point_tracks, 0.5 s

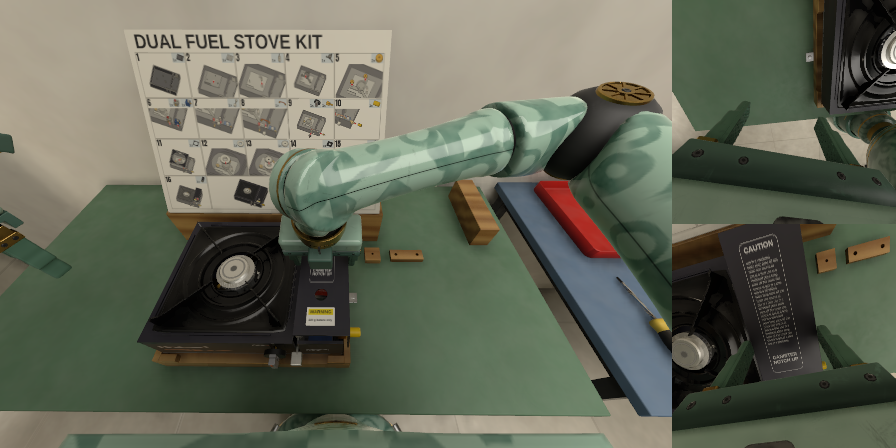R -20 62 427, 0 47 88, 100 1 -1, 85. L -431 48 338, 0 65 76, 94 26 -23, 87. Base. Head 0 50. Camera 546, 0 -64 -76
0: (319.6, 226.9, 0.321)
1: (294.3, 257.2, 0.427)
2: (352.9, 257.6, 0.427)
10: (-80.4, 194.4, 0.247)
11: (57.6, 268.1, 0.326)
12: (8.9, 245.8, 0.351)
base: (0.000, 0.000, 0.000)
head: (0.000, 0.870)

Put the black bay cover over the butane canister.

0: (318.4, 232.9, 0.332)
1: (296.8, 260.9, 0.439)
2: (348.4, 261.3, 0.438)
10: (-80.5, 194.5, 0.247)
11: (57.6, 268.1, 0.326)
12: (8.9, 245.8, 0.351)
